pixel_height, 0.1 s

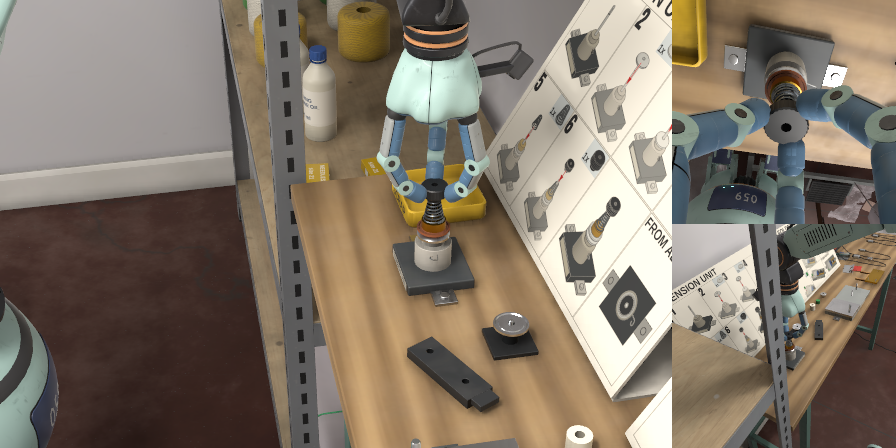R 80 596 949, 0 100 0, -18 1 -98, 21, tips 0 -18 146, 20 6 146, -12 13 145. Camera 703, -2 56 83, 100 3 0

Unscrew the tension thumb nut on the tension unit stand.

R434183107500500500485t500512494i482490490m510493494
